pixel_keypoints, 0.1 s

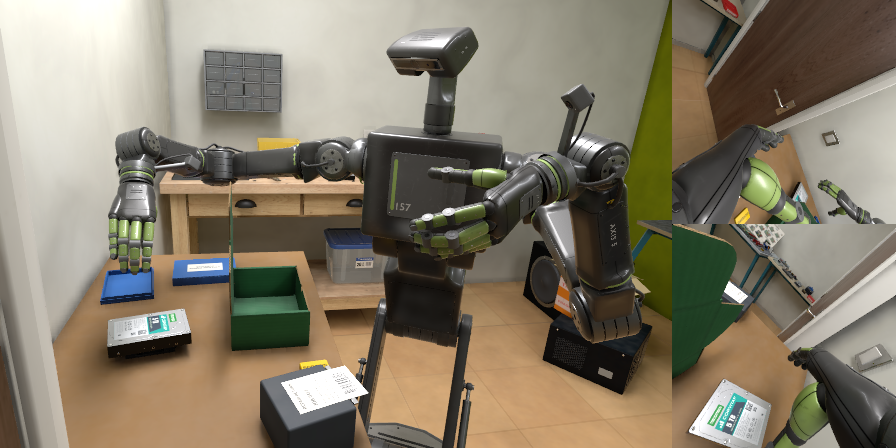R -356 63 864, -9 97 21, 33 23 -91, 96, tips 15 -23 117, 21 117 118, 4 117 119, -13 118 115, -28 114 95. L 120 -32 603, -92 -3 39, 32 -65 69, 96, tips 15 12 123, 21 -106 124, 4 -106 125, -13 -107 122, -28 -104 102. Base. Camera 547, 5 -95 -32

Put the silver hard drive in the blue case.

R310480516314554522315589530t500500500i500499500m500500500r500500500l500500500 L690464500598424500582506500 B500500500
